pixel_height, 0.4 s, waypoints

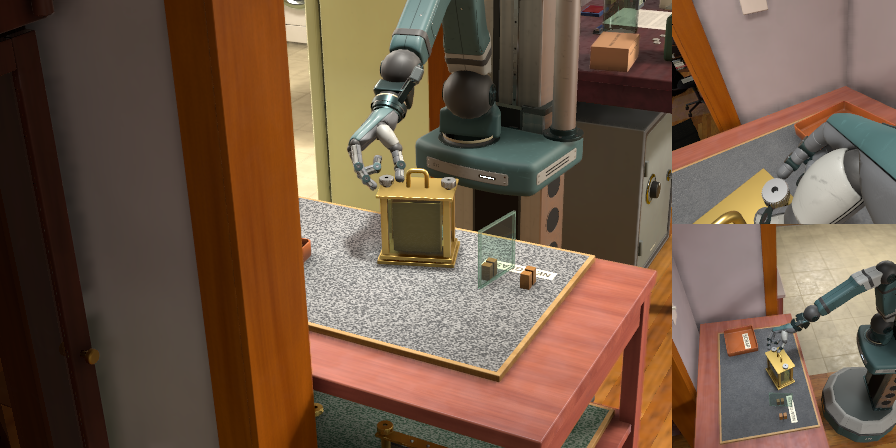R 45 742 1721, 30 65 -70, -95 10 -31, 20, tips 15 22 124, 15 71 125, 6 43 74. Base. Camera 897, -2 43 90, 100 5 0

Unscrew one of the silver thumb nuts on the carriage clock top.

R384177157500500500490t500508500i500494500m500500500 B500500500
